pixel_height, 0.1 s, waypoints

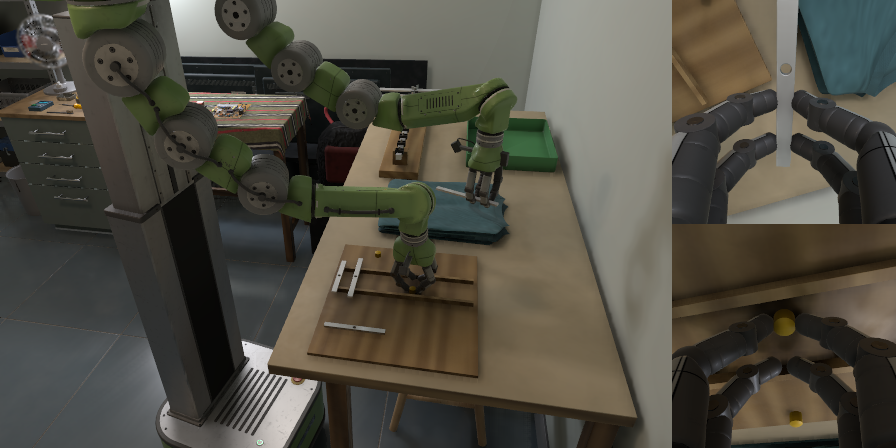R 153 800 969, 7 98 18, -93 0 37, 13, tips 18 -14 147, 18 15 147, -18 10 147, -18 -10 147. L 331 660 1110, 0 100 0, 61 0 79, 7, tips 18 12 146, 18 -11 146, -18 -11 146, -18 12 146. Base. Camera 827, -2 54 84, 100 4 0

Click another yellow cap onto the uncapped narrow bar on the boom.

R414275044500501500499t500501499i500498499m500495500r500505500 L481198167499499500493t500488495i500517492m500516493r500484493 B500500500
